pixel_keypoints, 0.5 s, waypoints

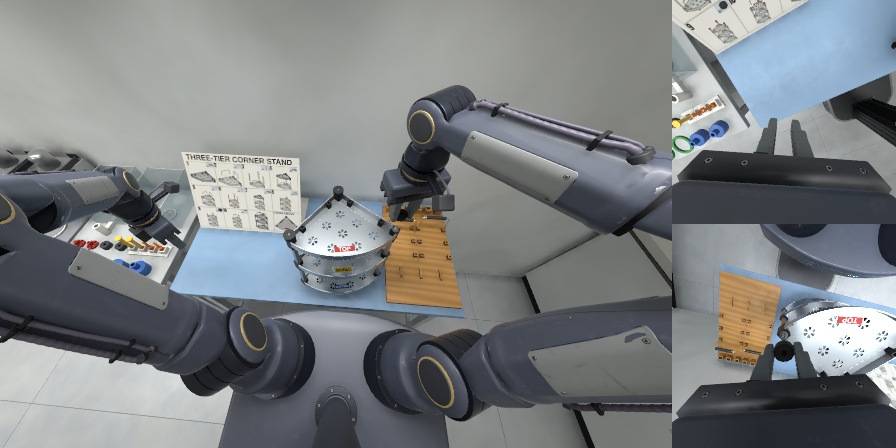R 145 -22 494, 0 55 84, -97 20 -12, 28. L -447 51 630, 0 55 84, 82 48 -31, 20. Base. Camera 785, 0 -55 -83

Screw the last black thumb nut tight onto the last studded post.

R575441560565492544557496552 L312489500346531500337520500 B500500500
